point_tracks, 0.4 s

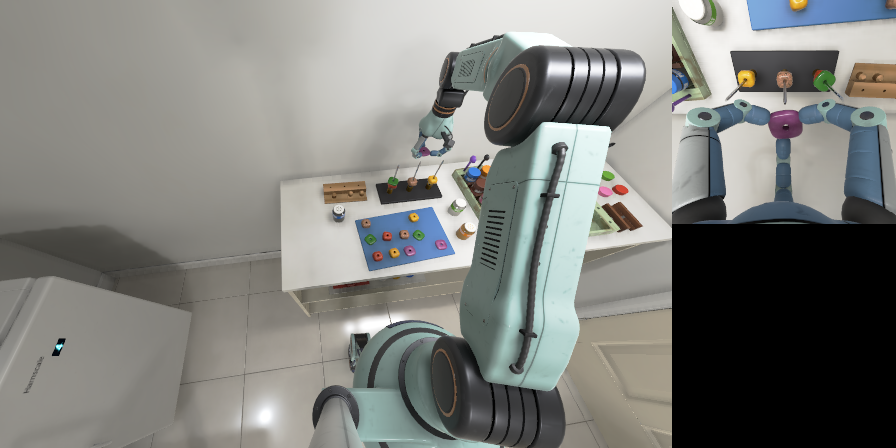R 293 -237 747, 0 49 87, -92 -33 19, 35, tips 0 -25 132, 23 13 132, -22 12 132. Base. Camera 731, 0 -49 -87
0: (437.2, 120.0, 0.642)
1: (431.3, 154.3, 0.742)
2: (414.7, 149.8, 0.752)
3: (0.000, -0.025, 0.132)
4: (0.023, 0.013, 0.132)
5: (-0.022, 0.012, 0.132)
base: (0.000, 0.000, 0.000)

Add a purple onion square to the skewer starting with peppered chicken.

0: (435.1, 126.9, 0.657)
1: (427.4, 158.9, 0.758)
2: (415.6, 155.6, 0.766)
3: (0.000, -0.024, 0.131)
4: (0.021, 0.012, 0.131)
5: (-0.020, 0.011, 0.131)
